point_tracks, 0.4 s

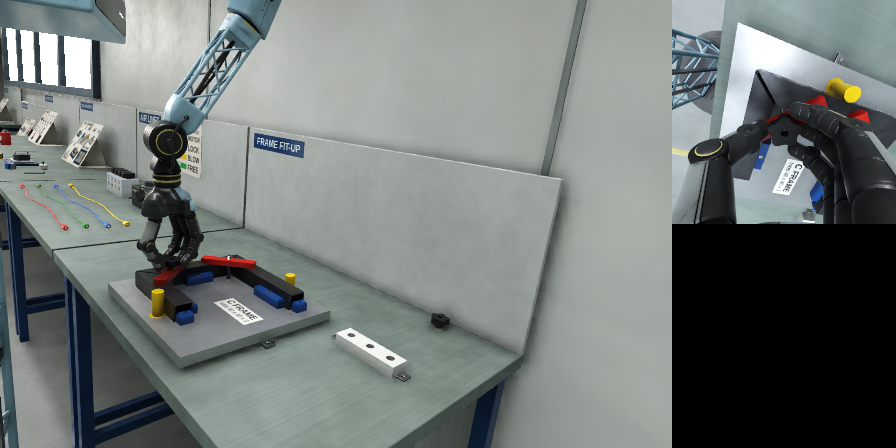R -393 81 1043, -7 96 28, 51 -21 84, 38, tips 0 -31 175, 30 15 174, 0 30 178, -30 17 174. Camera 481, 10 -97 -24
0: (167.2, 208.2, 1.009)
1: (158.9, 260.5, 1.018)
2: (179.2, 253.8, 1.067)
3: (0.000, -0.031, 0.175)
4: (0.030, 0.015, 0.174)
5: (0.000, 0.030, 0.178)
6: (-0.030, 0.017, 0.174)

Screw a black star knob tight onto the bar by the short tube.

0: (167.7, 207.3, 1.014)
1: (161.4, 257.4, 1.037)
2: (179.1, 255.2, 1.057)
3: (0.000, -0.005, 0.166)
5: (0.000, 0.016, 0.174)
6: (-0.030, 0.015, 0.174)
